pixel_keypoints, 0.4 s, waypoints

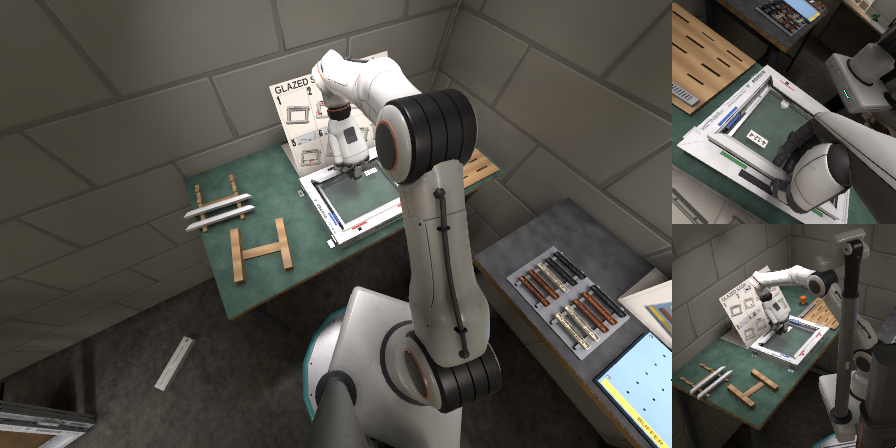R 45 -203 837, -11 23 97, 47 87 -16, 17, tips 21 47 176, 34 86 178, 9 86 177, -14 61 79, -31 59 72. Base. Camera 698, 0 -48 -87

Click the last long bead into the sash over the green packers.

R517385506510409504513417507t502513496i499492497m500493497r500500500l501500500 B500500500
